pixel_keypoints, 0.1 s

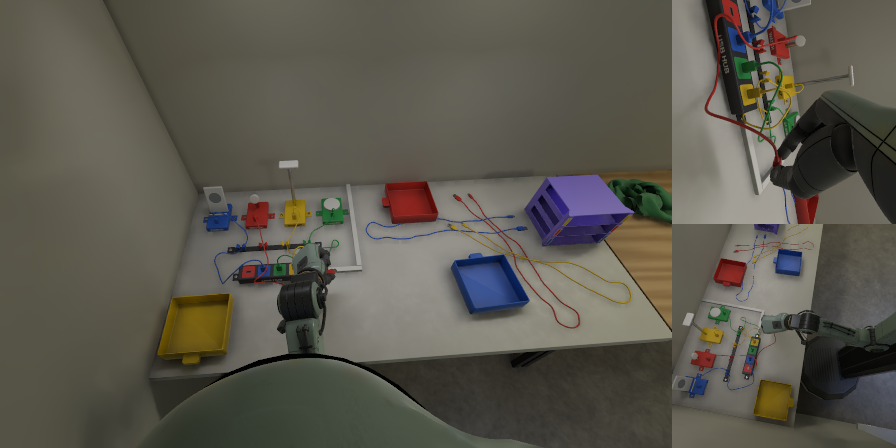R -25 129 843, 51 25 82, -50 -69 52, 2, tips 18 42 148, 21 72 150, 9 54 76, -14 51 68. Base. Head -17 51. Camera 848, 0 -62 -78

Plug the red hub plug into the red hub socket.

R452561480478571495474566489t502515496i502486496m500500500r500500500 B500500500 E501500
